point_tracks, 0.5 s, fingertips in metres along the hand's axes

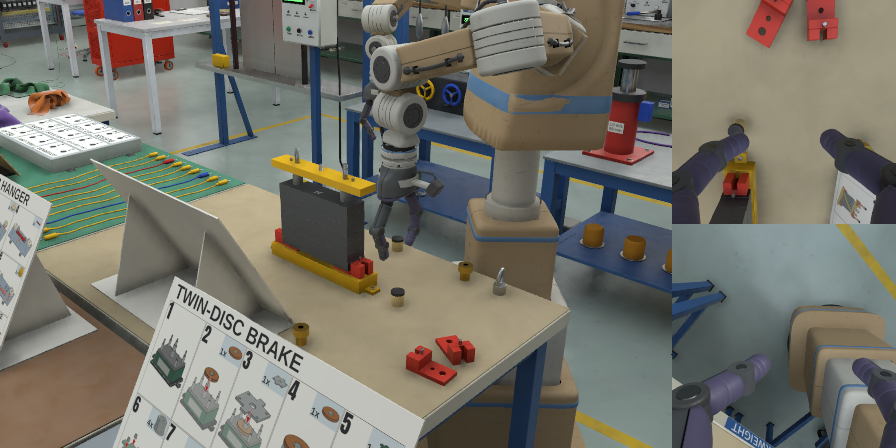R 120 -241 1941, 1 92 40, 100 1 -5, 64, tips 0 -19 146, 0 62 147. L 105 35 1234, 2 91 41, -66 32 -68, 55, tips 0 36 146, 0 -35 147. Base. Camera 1510, -1 -91 -40
0: (379.9, 90.2, 1.893)
1: (363.8, 134.0, 1.944)
2: (394.9, 134.0, 1.939)
3 thumb: (0.000, -0.019, 0.146)
4 index: (0.000, 0.062, 0.147)
10: (397.4, 178.2, 1.185)
11: (382.8, 251.0, 1.209)
12: (409.0, 236.4, 1.260)
13 thumb: (0.000, 0.036, 0.146)
14 index: (0.000, -0.035, 0.147)
base: (0.000, 0.000, 0.000)

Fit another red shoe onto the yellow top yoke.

0: (380.0, 90.1, 1.892)
1: (363.9, 133.9, 1.943)
2: (395.0, 134.0, 1.938)
10: (422.7, 245.5, 1.129)
11: (406.8, 320.7, 1.151)
12: (432.5, 302.6, 1.203)
14 index: (0.000, -0.036, 0.147)
